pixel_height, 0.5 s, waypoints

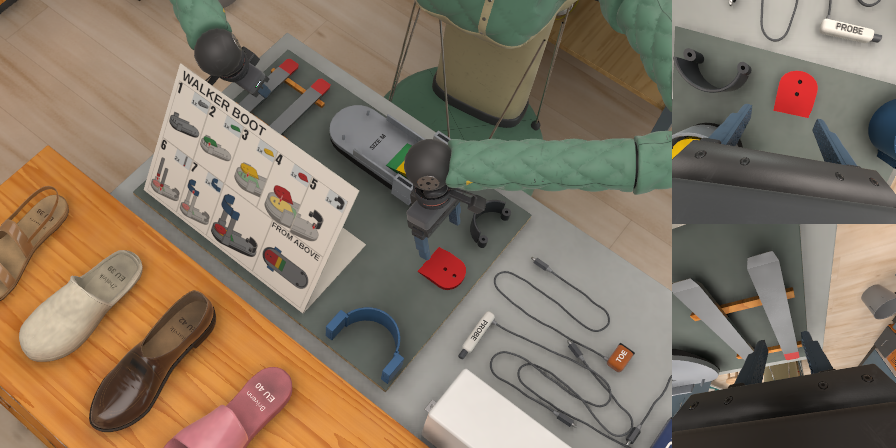R -131 1601 1195, 27 91 32, -77 0 63, 48. L 235 1585 836, 19 97 -15, -63 0 -78, 86. Camera 1673, 2 88 48, 100 -2 0

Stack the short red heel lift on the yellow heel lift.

R254083072499499500500 L441253068499500500500
